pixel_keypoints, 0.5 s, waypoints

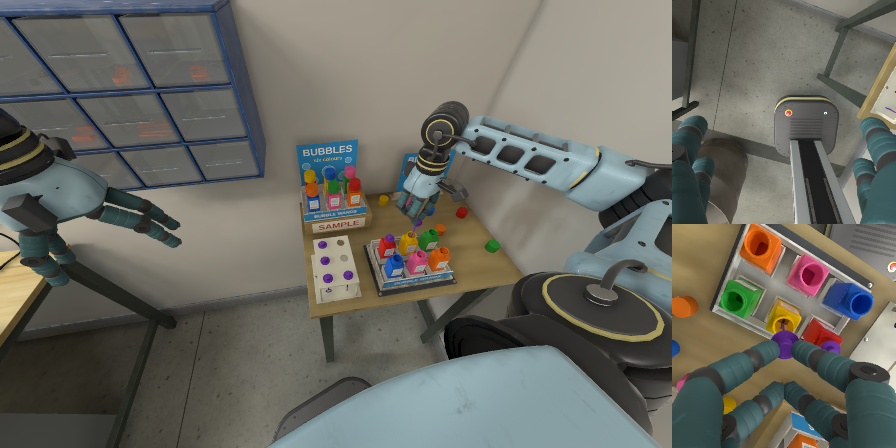R 193 -26 562, -1 67 74, -78 46 -42, 8, tips 19 -11 131, 19 13 131, -19 6 130, -19 -6 130. L -306 34 316, 0 65 76, 89 -34 30, 112, tips 19 66 131, 19 -66 131, -19 -66 131, -19 66 131. Base. Camera 577, 0 -65 -76

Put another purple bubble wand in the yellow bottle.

R584448571574499557569504564t500508497i500487494m500490495r500510495 L197432500335509500226562500 B500500500
